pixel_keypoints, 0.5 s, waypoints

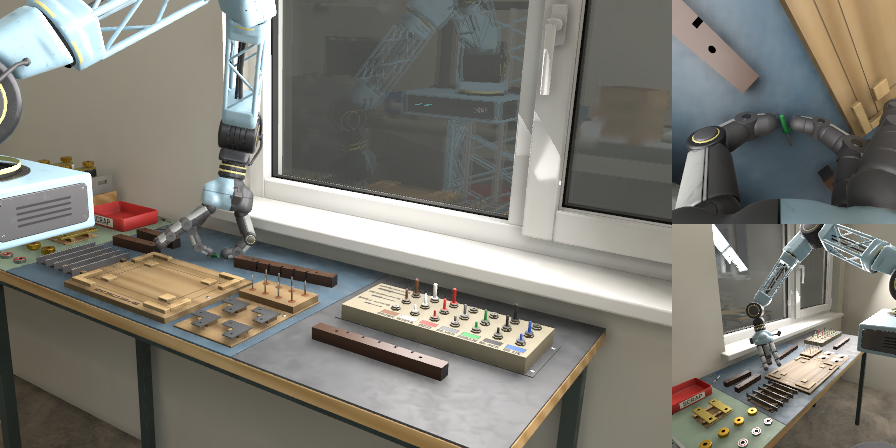R -265 71 1548, -19 98 4, -93 -17 -31, 15, tips 0 -20 158, 30 125 157, 0 18 160, -30 125 157. Camera 509, 2 -96 -27

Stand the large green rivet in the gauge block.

R390470501388551501373548501t500500500i500500500m500500500r500500500
